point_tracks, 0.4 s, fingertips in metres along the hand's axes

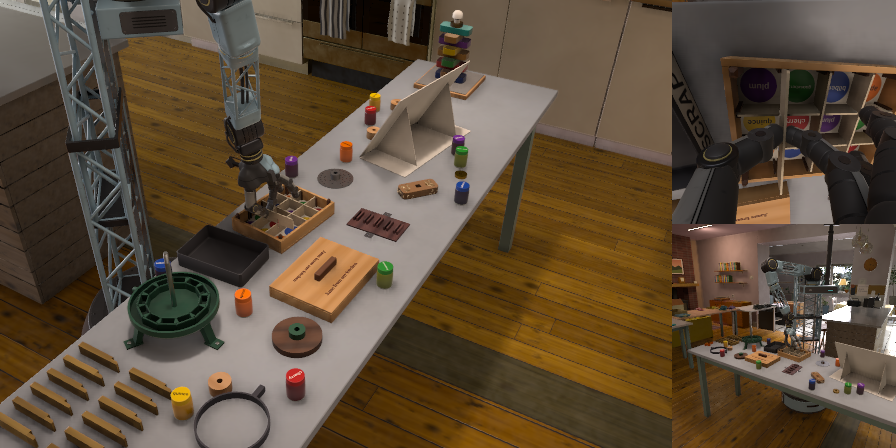R -197 -44 1954, 14 75 65, 59 -59 55, 0, tips 0 -12 175, 30 94 176, 0 8 177, -30 94 176. Base. Camera 1194, 1 -81 -59
0: (256.3, 174.0, 1.876)
1: (263.2, 209.6, 1.949)
2: (267.7, 205.5, 1.960)
3 thumb: (0.000, -0.012, 0.175)
4 index: (0.030, 0.094, 0.176)
5 middle: (0.000, 0.008, 0.177)
6 ring: (-0.030, 0.094, 0.176)
base: (0.000, 0.000, 0.000)

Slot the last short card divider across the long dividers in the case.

0: (259.2, 180.5, 1.879)
1: (264.2, 214.5, 1.957)
2: (268.8, 210.3, 1.968)
3 thumb: (0.000, 0.007, 0.166)
5 middle: (0.000, -0.017, 0.162)
